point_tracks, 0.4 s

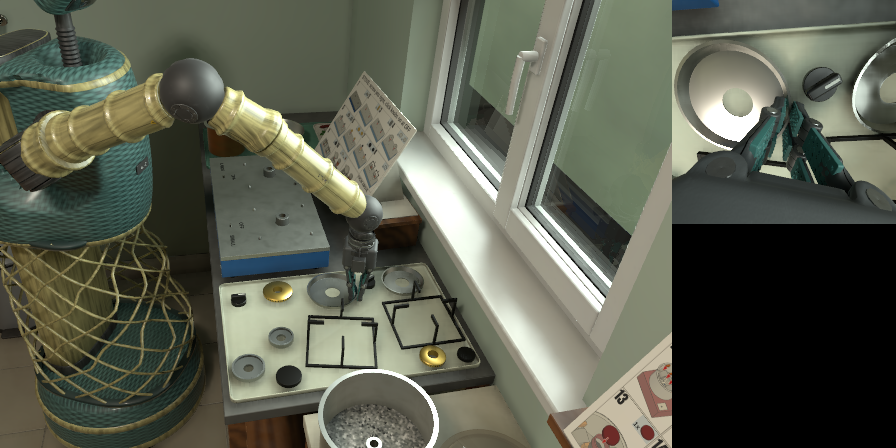R 52 165 1484, -6 82 57, 99 12 -7, 9. Base. Camera 1006, 5 -82 -57
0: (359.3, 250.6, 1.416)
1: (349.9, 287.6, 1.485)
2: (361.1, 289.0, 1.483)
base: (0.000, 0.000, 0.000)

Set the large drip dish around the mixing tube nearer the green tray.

0: (362.5, 245.0, 1.404)
1: (351.7, 282.1, 1.474)
2: (359.6, 283.4, 1.473)
